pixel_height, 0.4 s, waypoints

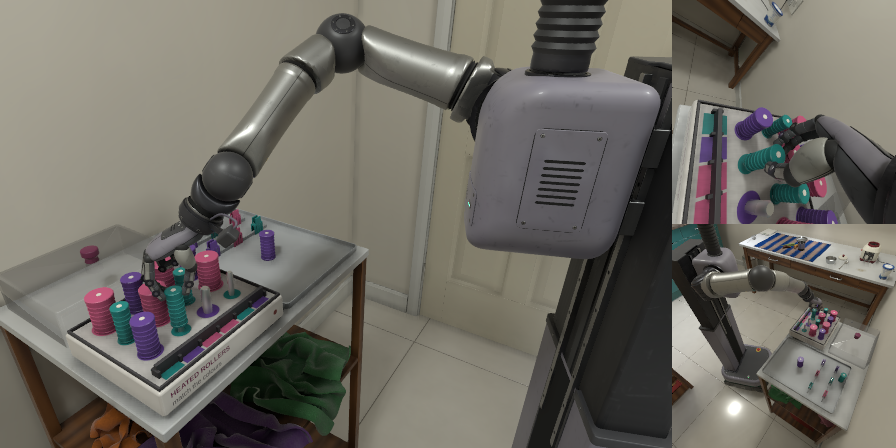R -247 392 553, -1 100 0, -98 -1 -20, 19, tips 12 23 104, 20 55 105, 4 55 105, -8 36 47. Base. Camera 521, 0 45 89, 100 -1 0

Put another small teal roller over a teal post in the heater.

R175297115500500500487t500499500i500501500m500501500r500500500 B500500500
